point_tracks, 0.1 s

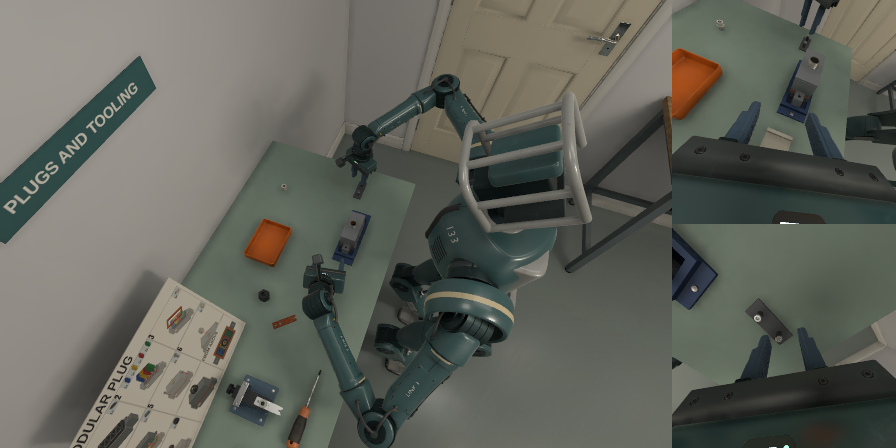R 85 -171 1314, -2 50 86, -67 -65 37, 37. L -19 114 1061, 12 -40 91, 99 14 -7, 63. Base. Camera 1096, 2 -51 -86
0: (360.6, 155.1, 1.210)
1: (363.4, 181.4, 1.303)
2: (352.8, 172.2, 1.324)
10: (322.2, 283.4, 0.952)
11: (342.2, 263.1, 1.058)
12: (314.9, 259.0, 1.064)
base: (0.000, 0.000, 0.000)

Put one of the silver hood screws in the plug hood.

0: (361.5, 155.6, 1.211)
1: (364.3, 181.9, 1.305)
2: (353.7, 172.6, 1.326)
